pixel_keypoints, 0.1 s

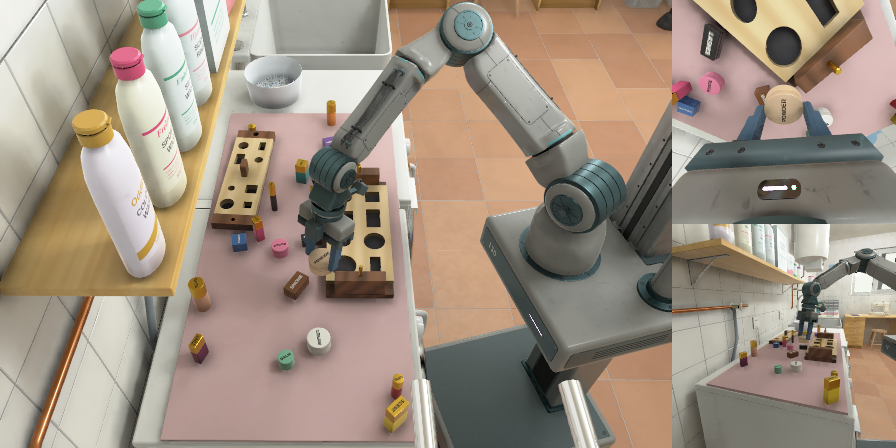R -30 68 1162, -11 75 65, 74 50 -45, 54. Base. Camera 1038, -1 -66 -75

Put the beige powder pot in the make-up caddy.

R506467530488522523514543529
